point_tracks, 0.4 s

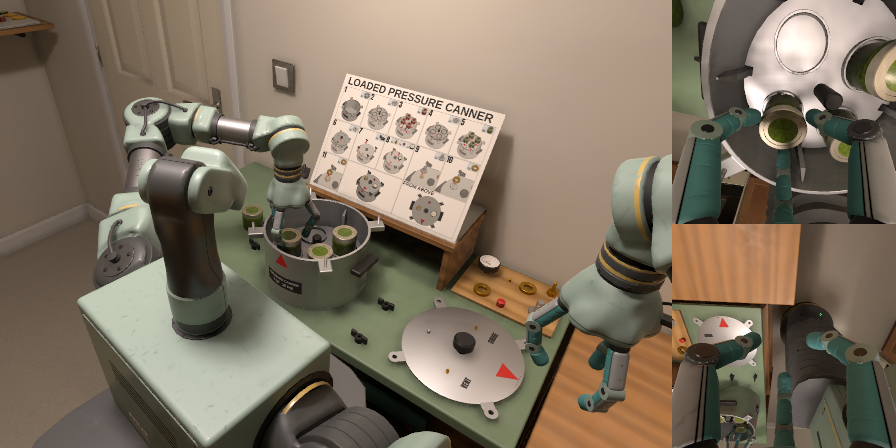R 283 173 547, -4 82 57, -90 22 -39, 59, tips 0 -38 146, 32 19 146, -32 19 146. L -107 21 1073, -4 82 57, 99 -6 14, 58, tips 0 36 146, 32 -19 146, -32 -19 146. Base. Camera 771, 4 -82 -57
0: (614.2, 295.2, 0.479)
1: (597.7, 358.7, 0.563)
2: (551.0, 381.7, 0.532)
3: (0.000, -0.038, 0.146)
4: (0.032, 0.019, 0.146)
5: (-0.032, 0.019, 0.146)
10: (287.4, 187.3, 1.005)
11: (305.4, 231.1, 1.079)
12: (271.5, 233.1, 1.068)
13: (0.000, 0.036, 0.146)
14: (0.032, -0.019, 0.146)
15: (-0.032, -0.019, 0.146)
base: (0.000, 0.000, 0.000)

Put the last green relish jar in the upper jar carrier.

0: (614.6, 295.7, 0.479)
1: (598.1, 359.1, 0.562)
2: (551.4, 382.2, 0.532)
4: (0.033, 0.019, 0.146)
5: (-0.033, 0.019, 0.146)
10: (281.5, 163.5, 0.999)
11: (302.0, 209.1, 1.074)
12: (263.8, 211.1, 1.061)
13: (0.000, 0.042, 0.146)
14: (0.036, -0.022, 0.146)
15: (-0.037, -0.021, 0.146)
